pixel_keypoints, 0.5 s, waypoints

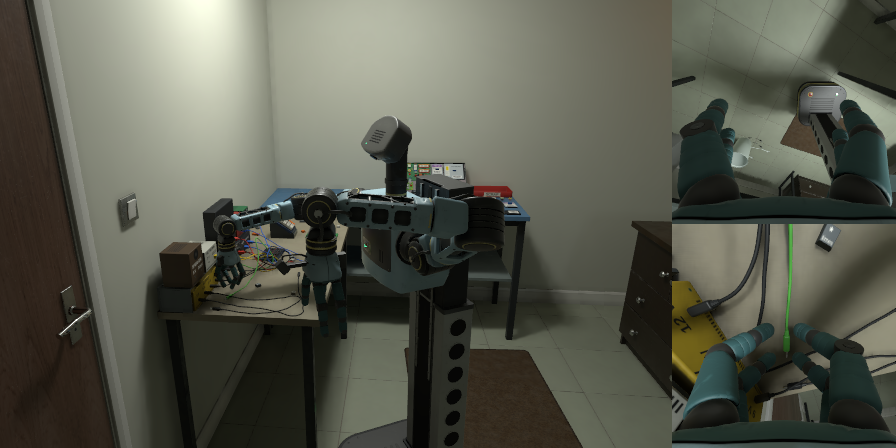R -386 216 1748, 3 94 33, 91 12 -41, 19, tips 19 -18 131, 19 18 131, -19 17 131, -19 -17 131. L -26 178 959, 1 95 31, -34 -29 90, 112, tips 19 66 131, 19 -66 131, -19 -66 131, -19 66 131. Base. Camera 1600, -1 -95 -31

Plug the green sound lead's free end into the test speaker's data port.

R394555508391598509402601506t500500500i500500500m500500500r500500500 L485548500477609500497654500 B500500500
